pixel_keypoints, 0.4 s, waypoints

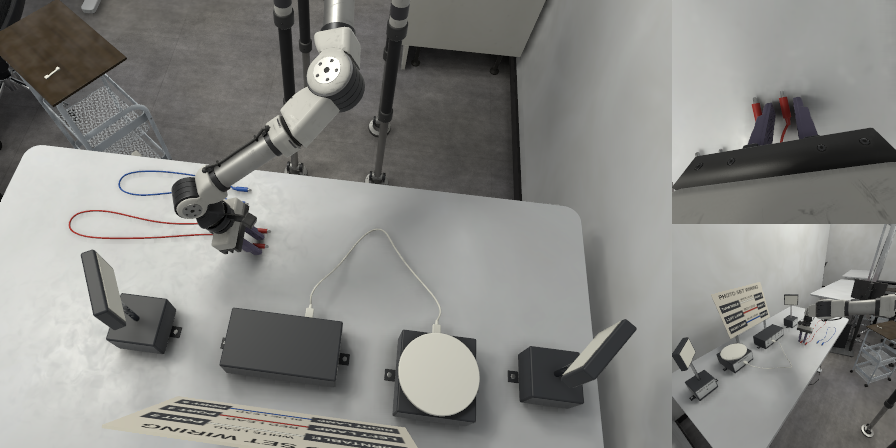R -182 45 1178, 47 43 77, -8 89 -45, 27. Base. Camera 1089, 1 -45 -89

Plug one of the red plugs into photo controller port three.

R388494500421522495420534505 B500500500
